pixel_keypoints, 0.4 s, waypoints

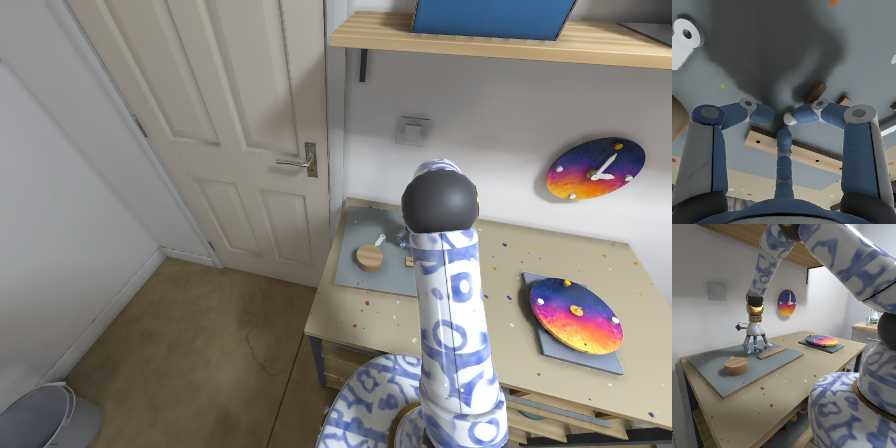R 255 78 821, 1 67 74, 98 15 -15, 25, tips 0 -21 132, 18 10 132, -18 11 132. Base. Camera 685, 0 -67 -74

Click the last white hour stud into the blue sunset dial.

R586499504571535503582537505t500503500i498499500m502499500 B500500500
